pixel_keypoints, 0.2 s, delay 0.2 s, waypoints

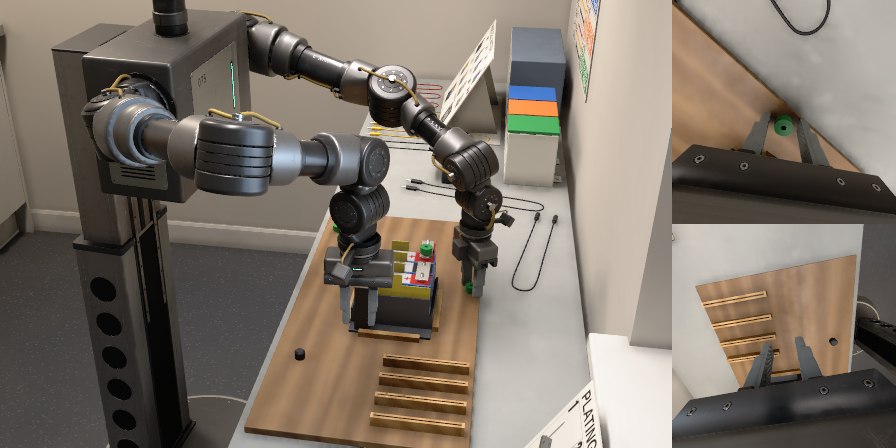R 39 155 1437, 1 88 47, -99 -5 11, 31. L 287 130 1807, 1 88 48, 34 45 -83, 38. Base. Camera 1009, -1 -88 -48

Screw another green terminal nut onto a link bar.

R522544500537637500507634500 L638516500636595508632586492 B500500500
